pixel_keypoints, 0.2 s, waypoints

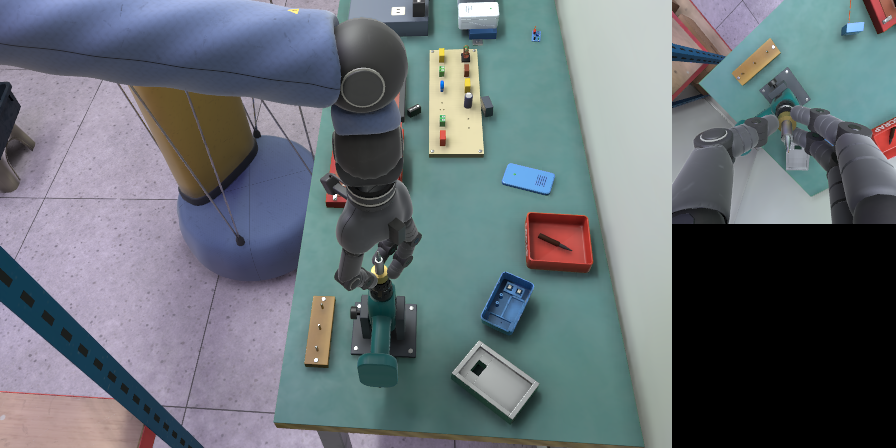R 61 67 853, 10 59 80, 72 -60 34, 12, tips 0 -18 176, 15 17 178, -15 17 177. Base. Camera 1712, -10 -59 -80

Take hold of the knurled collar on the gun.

R537494502534570507547563497t500512495i500490496m500492496 B500500500
